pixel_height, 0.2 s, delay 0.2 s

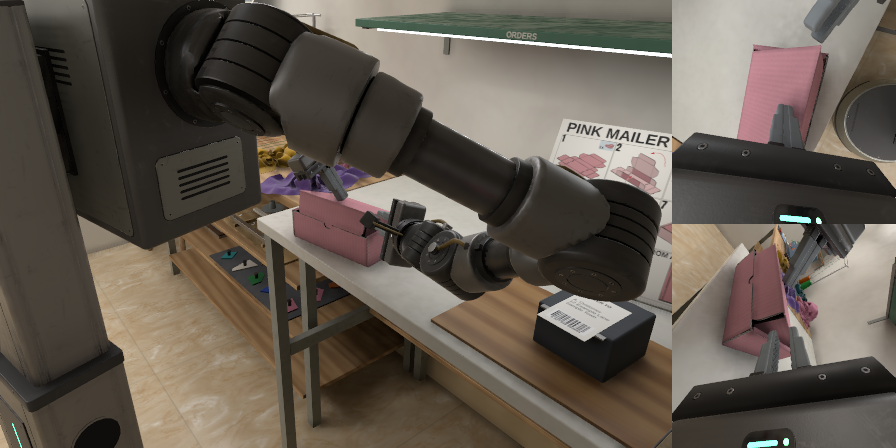R 83 424 914, -29 19 94, 22 -94 26, 16. L 3 404 1008, 49 87 -2, -63 34 -70, 0. Base. Camera 526, -1 42 91, 100 2 0

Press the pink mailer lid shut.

R382220101500500500500 L340193121 B500500500
